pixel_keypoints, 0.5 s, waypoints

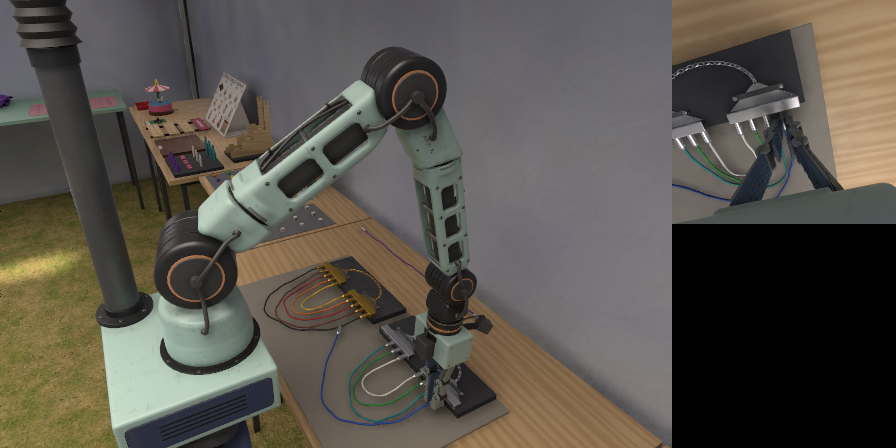R 196 342 942, 0 88 47, 46 41 -78, 8. Base. Camera 791, -1 -88 -47

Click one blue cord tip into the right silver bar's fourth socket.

R612680509603742507610752514
